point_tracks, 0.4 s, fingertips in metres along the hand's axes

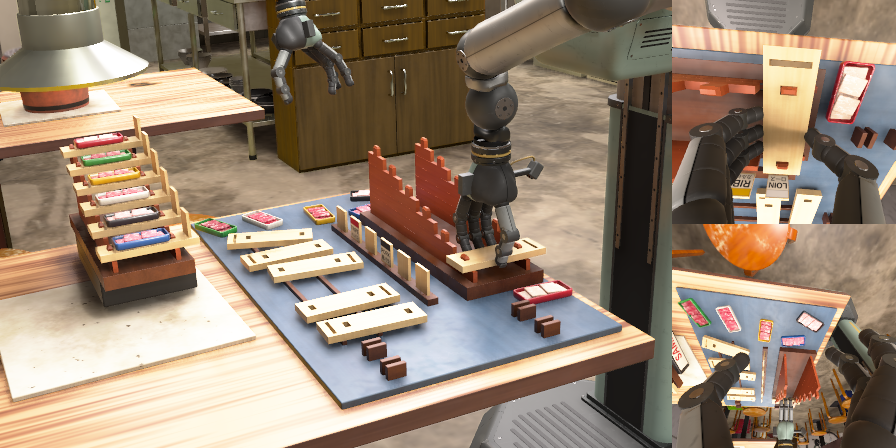R -55 -263 1791, 20 97 14, 81 -24 53, 88, tips 0 -50 145, 23 86 138, 0 56 146, -23 86 138. L 241 40 1415, 5 93 36, 39 31 -87, 44, tips 0 32 144, 23 -30 146, 0 -30 146, -23 -30 146. Base. Camera 616, -5 -93 -35
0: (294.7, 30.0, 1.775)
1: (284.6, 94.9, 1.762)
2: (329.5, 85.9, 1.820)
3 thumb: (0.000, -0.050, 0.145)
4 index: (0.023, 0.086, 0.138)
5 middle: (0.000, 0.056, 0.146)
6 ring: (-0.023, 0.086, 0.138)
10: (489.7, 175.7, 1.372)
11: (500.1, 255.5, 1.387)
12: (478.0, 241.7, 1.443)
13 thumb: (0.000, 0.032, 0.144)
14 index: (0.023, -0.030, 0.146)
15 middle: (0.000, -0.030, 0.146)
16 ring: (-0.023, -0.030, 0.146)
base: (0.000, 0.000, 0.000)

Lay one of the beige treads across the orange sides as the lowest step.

0: (294.7, 30.0, 1.774)
1: (284.4, 95.0, 1.762)
2: (329.6, 85.9, 1.820)
3 thumb: (0.000, -0.051, 0.145)
4 index: (0.023, 0.091, 0.136)
6 ring: (-0.023, 0.091, 0.136)
10: (489.8, 176.5, 1.373)
11: (500.7, 256.6, 1.387)
12: (477.7, 242.4, 1.444)
13 thumb: (0.000, 0.034, 0.144)
14 index: (0.023, -0.031, 0.146)
15 middle: (0.000, -0.031, 0.146)
16 ring: (-0.023, -0.031, 0.146)
